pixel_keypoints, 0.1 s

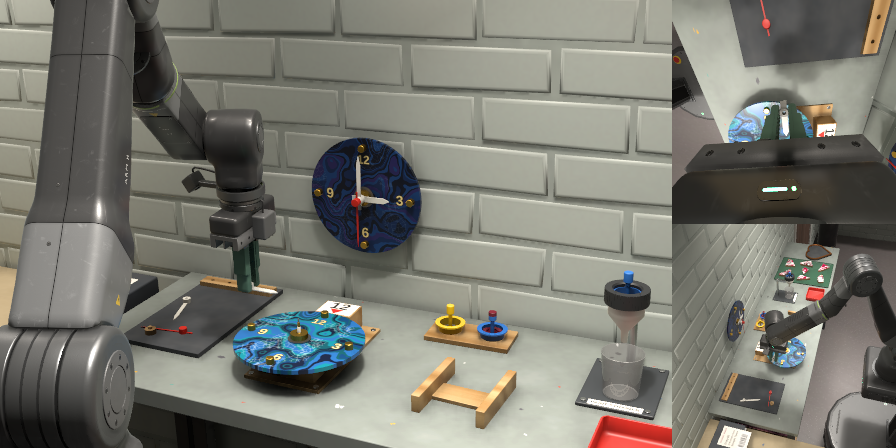R -131 84 1407, 4 93 37, 43 -35 83, 12. Base. Camera 649, -4 -94 -33

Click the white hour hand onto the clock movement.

R428480474431599477437591470
